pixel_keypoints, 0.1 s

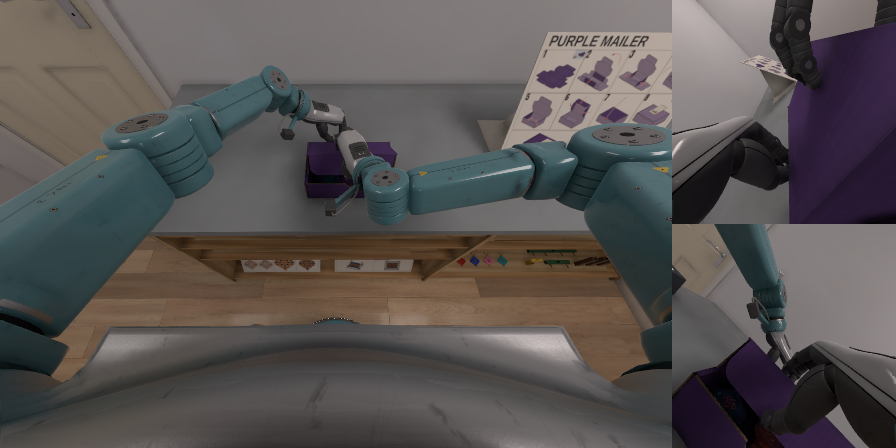R 18 -153 528, -12 -6 99, -20 -98 -8, 49, tips 15 14 124, 21 78 126, 4 78 125. L 1 -234 643, 20 39 90, -94 35 5, 0, tips 14 -42 124, 22 -51 125, 4 -50 125. Base. Head 0 63. Camera 1279, 0 -45 -89

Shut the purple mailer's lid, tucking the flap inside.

R516387529510428521504390525t499502501i500499500 L490323501496379501502375501t502492497i499506498m501502498
